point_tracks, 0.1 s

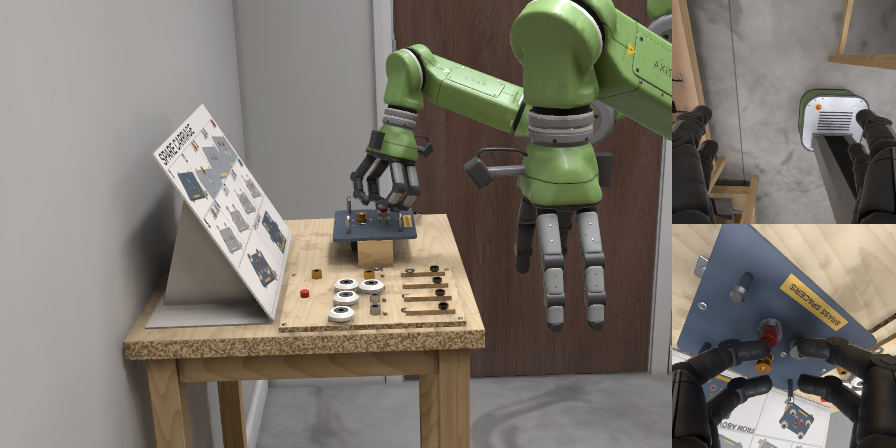R 76 -26 1528, -22 97 9, 62 21 -76, 21, tips 19 -18 128, 18 19 131, -18 19 131, -18 -19 130. L 220 63 857, 5 95 30, 1 -30 95, 126, tips 18 74 147, 18 -74 147, -18 -74 147, -18 74 147. Base. Camera 1336, -5 -95 -30
0: (393.3, 142.5, 1.516)
1: (370.4, 206.3, 1.543)
2: (385.4, 210.9, 1.512)
3: (0.019, -0.018, 0.128)
4: (0.018, 0.019, 0.131)
5: (-0.018, 0.019, 0.131)
6: (-0.018, -0.019, 0.130)
10: (558.2, 169.2, 0.822)
11: (538.8, 261.0, 0.927)
12: (573.8, 315.3, 0.788)
13: (0.018, 0.074, 0.147)
14: (0.018, -0.074, 0.147)
15: (-0.018, -0.074, 0.147)
16: (-0.018, 0.074, 0.147)
base: (0.000, 0.000, 0.000)

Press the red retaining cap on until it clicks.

0: (393.7, 141.8, 1.516)
1: (370.9, 205.8, 1.542)
2: (386.5, 210.3, 1.510)
3: (0.019, -0.020, 0.132)
5: (-0.018, 0.019, 0.130)
10: (557.2, 169.2, 0.822)
11: (537.9, 261.1, 0.927)
12: (572.8, 315.2, 0.788)
